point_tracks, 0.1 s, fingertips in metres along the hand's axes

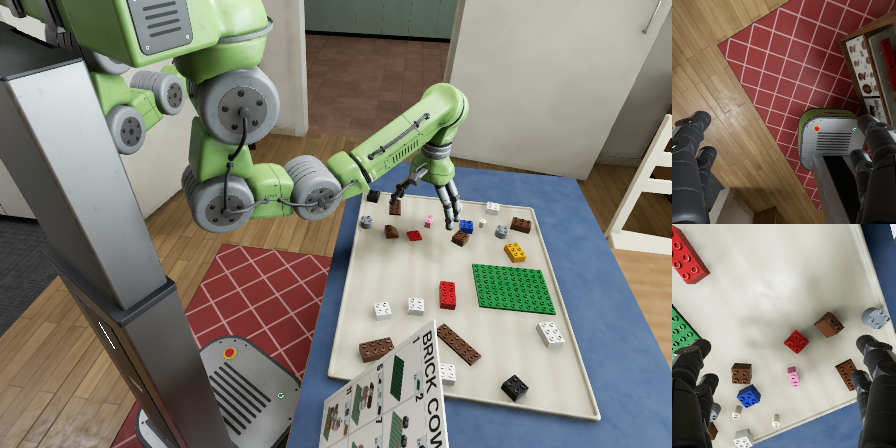R 207 -37 962, -2 76 65, -79 -41 46, 126, tips 18 -74 147, 18 74 147, -18 74 147, -18 -74 147. L -345 -363 1319, -1 76 65, 79 41 -46, 126, tips 18 74 147, 18 -74 147, -18 -74 147, -18 74 147. Base. Camera 1580, 1 -76 -65
0: (431.8, 163.6, 0.885)
1: (451.8, 219.9, 0.929)
2: (396.5, 195.7, 0.996)
3 thumb: (0.018, -0.074, 0.147)
4 index: (0.018, 0.074, 0.147)
5 middle: (-0.018, 0.074, 0.147)
6 ring: (-0.018, -0.074, 0.147)
10: (221.6, 73.3, 1.241)
11: (243.4, 117.0, 1.285)
12: (213.0, 104.3, 1.353)
13 thumb: (0.018, 0.074, 0.147)
14 index: (0.018, -0.074, 0.147)
15 middle: (-0.018, -0.074, 0.147)
16 ring: (-0.018, 0.074, 0.147)
base: (0.000, 0.000, 0.000)

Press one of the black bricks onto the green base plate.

0: (431.4, 163.5, 0.884)
1: (451.6, 219.6, 0.928)
2: (396.3, 195.5, 0.996)
10: (221.3, 73.3, 1.242)
11: (243.1, 117.0, 1.286)
12: (212.8, 104.4, 1.353)
base: (0.001, -0.010, 0.028)
